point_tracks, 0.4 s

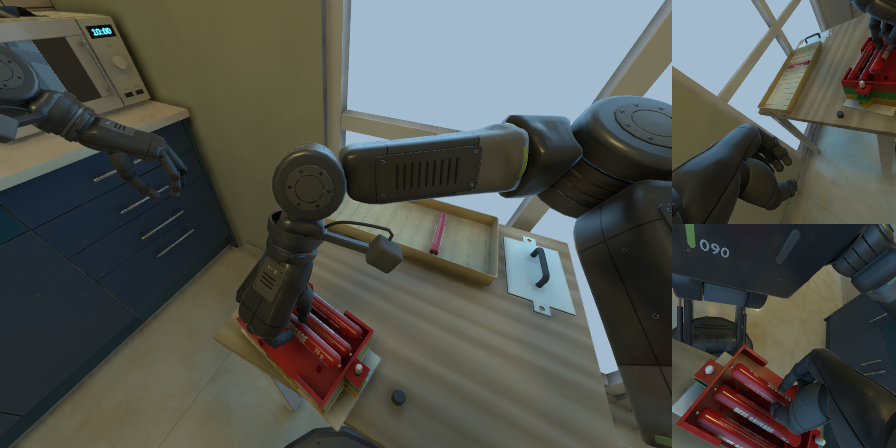R -60 148 348, 9 61 79, -61 66 -44, 7, tips 15 31 124, 15 61 126, 7 45 63, -10 43 56, -22 42 51. L -332 -63 461, -1 72 70, -91 28 -31, 18, tips 15 -30 125, 21 -63 126, 4 -63 125, -13 -63 122, -28 -65 109. Base. Head -3 35. Camera 1272, 1 -72 -70
0: (267.6, 293.9, 0.254)
1: (299.8, 316.7, 0.354)
2: (287.1, 332.4, 0.343)
3: (0.015, 0.031, 0.124)
4: (0.015, 0.061, 0.126)
5: (0.007, 0.045, 0.063)
6: (-0.010, 0.043, 0.056)
7: (-0.022, 0.042, 0.051)
10: (125.6, 128.2, 0.377)
11: (151.8, 192.5, 0.455)
12: (173.8, 187.8, 0.466)
13: (0.015, -0.030, 0.125)
14: (0.021, -0.063, 0.126)
15: (0.004, -0.063, 0.125)
16: (-0.013, -0.063, 0.122)
17: (-0.028, -0.065, 0.109)
base: (0.000, 0.000, 0.000)
head: (-0.060, 0.614)

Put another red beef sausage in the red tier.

0: (267.1, 295.5, 0.261)
1: (297.9, 320.2, 0.360)
2: (288.6, 331.6, 0.351)
3: (0.015, 0.038, 0.122)
4: (0.016, 0.053, 0.123)
5: (0.007, 0.045, 0.064)
6: (-0.010, 0.043, 0.057)
7: (-0.022, 0.042, 0.052)
10: (125.7, 128.9, 0.378)
11: (151.8, 193.0, 0.455)
12: (173.7, 188.3, 0.467)
16: (-0.013, -0.062, 0.122)
head: (-0.058, 0.612)
